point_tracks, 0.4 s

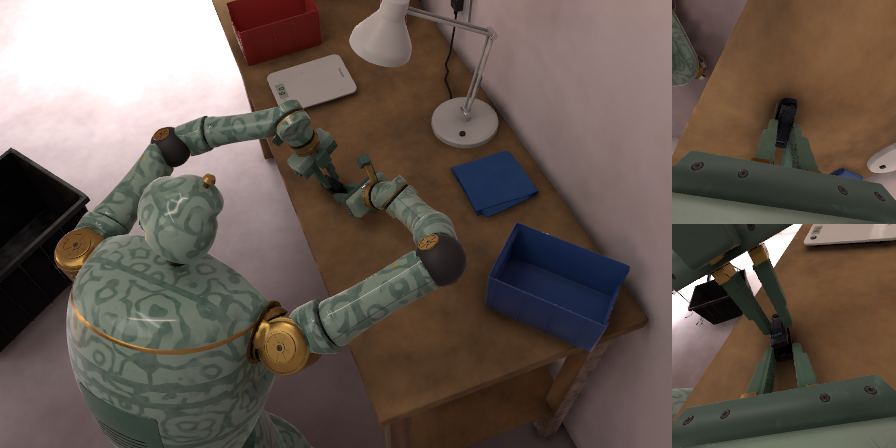R 19 -75 1564, -53 -8 84, 68 -63 37, 24. L -15 -108 1564, 41 56 72, 65 -73 21, 19. Camera 2053, -9 -57 -81
0: (371.8, 194.1, 1.463)
1: (336.7, 197.7, 1.556)
2: (349.2, 186.4, 1.573)
10: (306.9, 145.8, 1.478)
11: (333.8, 172.4, 1.568)
12: (323.5, 183.9, 1.560)

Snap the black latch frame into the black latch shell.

0: (371.8, 194.2, 1.463)
1: (337.8, 196.9, 1.557)
2: (348.4, 187.2, 1.571)
10: (309.4, 143.8, 1.480)
11: (330.3, 176.0, 1.568)
12: (324.7, 181.5, 1.563)
